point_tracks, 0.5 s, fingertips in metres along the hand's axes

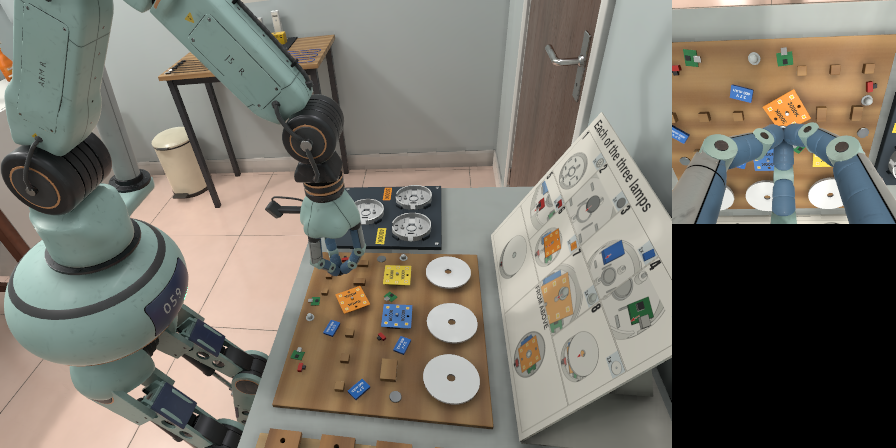R 4 69 747, 13 78 61, 67 -52 53, 3, tips 0 -9 147, 8 4 147, -9 5 147. Base. Camera 617, -14 -78 -61
0: (327.1, 206.7, 0.675)
1: (332.9, 267.8, 0.741)
2: (341.7, 260.1, 0.753)
3 thumb: (0.000, -0.009, 0.147)
4 index: (0.008, 0.004, 0.147)
5 middle: (-0.009, 0.005, 0.147)
base: (0.000, 0.000, 0.000)

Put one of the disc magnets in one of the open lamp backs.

0: (340.5, 141.1, 0.758)
1: (346.6, 201.2, 0.824)
2: (350.6, 195.2, 0.838)
3 thumb: (0.000, 0.002, 0.141)
4 index: (-0.007, -0.004, 0.137)
5 middle: (0.007, -0.004, 0.137)
